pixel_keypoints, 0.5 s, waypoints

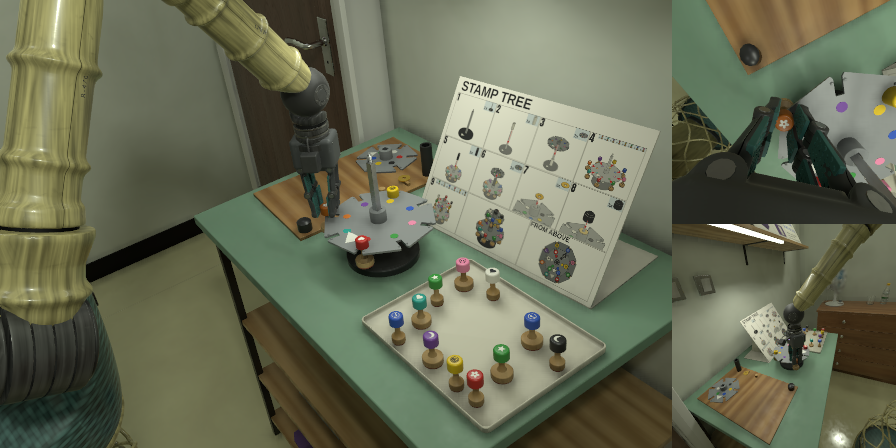R -21 -40 1309, 15 83 54, 97 0 -26, 20. Base. Camera 779, -15 -83 -54

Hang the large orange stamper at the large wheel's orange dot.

R488389495493472493503471497 B500500500
